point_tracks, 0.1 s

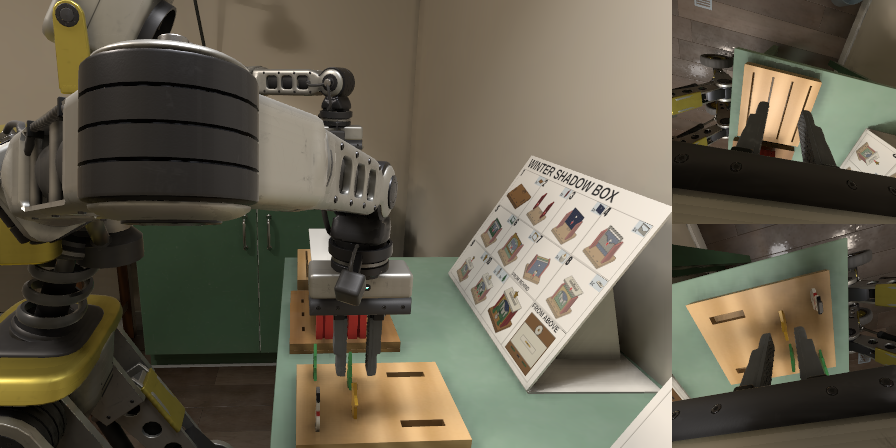R 23 163 578, -2 96 29, -100 0 -8, 24. L -3 -95 1087, -2 96 28, 100 0 8, 34. Base. Camera 409, 2 -96 -29
0: (358.6, 266.3, 0.544)
1: (373.5, 361.5, 0.580)
2: (336.0, 362.2, 0.577)
10: (334.8, 124.7, 1.053)
11: (345.8, 180.1, 1.089)
12: (321.3, 179.9, 1.085)
base: (0.000, 0.000, 0.000)

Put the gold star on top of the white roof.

0: (358.7, 266.4, 0.544)
1: (373.6, 361.5, 0.580)
2: (336.1, 362.3, 0.577)
10: (335.2, 124.7, 1.054)
11: (346.1, 180.0, 1.091)
12: (321.6, 179.9, 1.086)
